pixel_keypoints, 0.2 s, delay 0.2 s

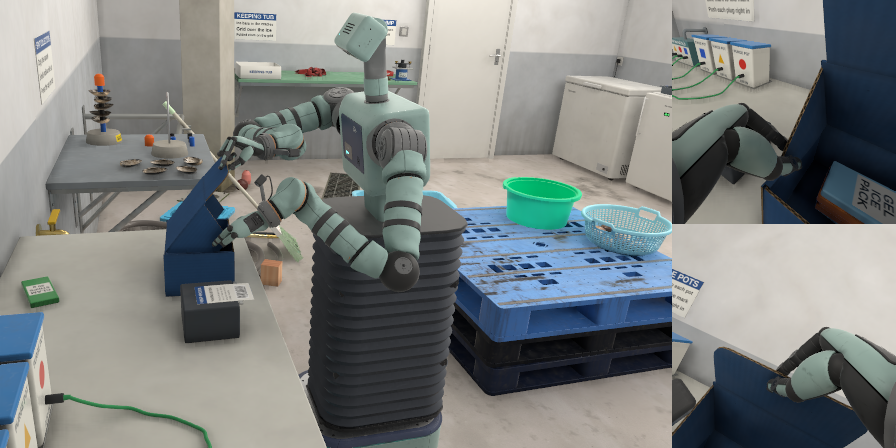R -260 -132 1402, -50 77 -39, -64 -63 -43, 0, tips 13 33 105, 14 43 106, 5 37 56. L -264 40 1367, -75 47 46, 35 -31 88, 0, tips 12 -30 105, 14 -48 107, 5 -38 53. Base. Camera 668, 6 -93 -36

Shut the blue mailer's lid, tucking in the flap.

R416359500392420501384409499t501513495i502488496m500500498 L419487499386522502380528497t500505500i500495500m500501501 B500500500
